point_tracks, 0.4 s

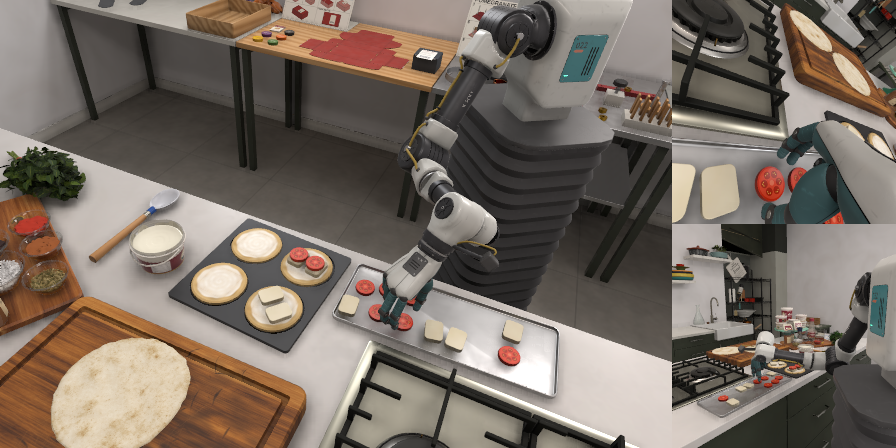R 137 178 926, -6 76 65, -80 35 -49, 53, tips 15 13 125, 24 81 125, 6 81 125, -10 40 66, -21 39 60. Base. Camera 758, 6 -76 -64
0: (414.2, 270.4, 0.848)
1: (416.8, 304.3, 0.944)
2: (390.3, 320.7, 0.908)
3: (0.015, 0.013, 0.125)
4: (0.024, 0.081, 0.125)
5: (0.006, 0.081, 0.125)
6: (-0.010, 0.040, 0.066)
7: (-0.021, 0.039, 0.060)
base: (0.000, 0.000, 0.000)

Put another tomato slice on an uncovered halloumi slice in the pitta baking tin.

0: (412.9, 276.3, 0.861)
1: (415.6, 309.2, 0.956)
2: (389.5, 325.5, 0.920)
4: (0.024, 0.080, 0.125)
7: (-0.021, 0.040, 0.059)
